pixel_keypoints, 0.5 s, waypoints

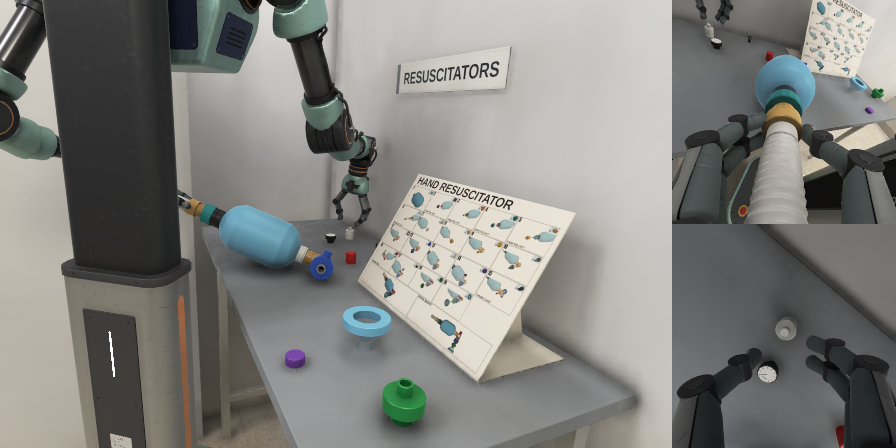R 43 -18 1346, -15 92 36, 88 29 -37, 45, tips 0 -32 145, 12 31 147, -12 31 147. L -379 -47 1075, 86 52 1, 5 -6 -100, 32, tips 0 24 144, 12 -25 146, -12 -24 146. Base. Camera 396, 4 -97 -25

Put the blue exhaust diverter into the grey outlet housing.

R515432521501486507523489515t500500500i500501500m500500500 L311436495350473505355470492t500462480i500533486m500531486 B500500500
